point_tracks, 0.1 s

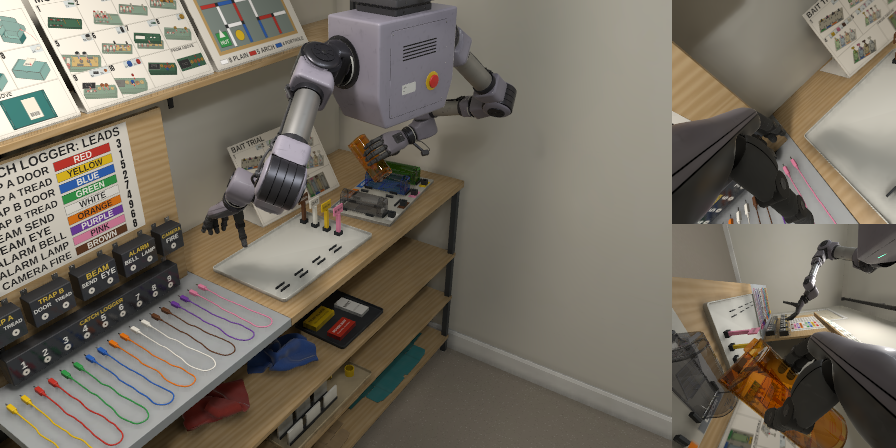R 132 -223 2183, -75 48 46, -45 15 -88, 50, tips 15 13 124, 23 77 126, 5 77 125, -13 77 122, -34 73 110. L -289 32 1719, 2 87 49, 68 34 -65, 96, tips 15 12 123, 26 -105 124, 5 -106 125, -16 -106 122, -40 -102 103. Base. Camera 1060, -2 -87 -49
0: (399.4, 141.5, 2.128)
1: (376.2, 159.3, 2.214)
2: (368.5, 160.4, 2.152)
3: (0.015, 0.013, 0.124)
4: (0.023, 0.077, 0.126)
5: (0.005, 0.077, 0.125)
6: (-0.013, 0.077, 0.122)
7: (-0.034, 0.073, 0.110)
10: (226.4, 196.0, 1.661)
11: (243.3, 242.2, 1.682)
12: (219.2, 227.4, 1.757)
13: (0.015, 0.012, 0.123)
14: (0.026, -0.105, 0.124)
15: (0.005, -0.106, 0.125)
16: (-0.016, -0.106, 0.122)
17: (-0.040, -0.102, 0.103)
base: (0.000, 0.000, 0.000)

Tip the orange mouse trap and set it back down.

0: (397.5, 141.0, 2.139)
1: (376.6, 161.6, 2.221)
2: (370.2, 163.3, 2.174)
3: (0.016, 0.030, 0.122)
4: (0.022, 0.068, 0.125)
5: (0.005, 0.072, 0.124)
6: (-0.014, 0.074, 0.121)
10: (226.3, 196.0, 1.661)
11: (243.3, 242.1, 1.682)
12: (219.2, 227.4, 1.757)
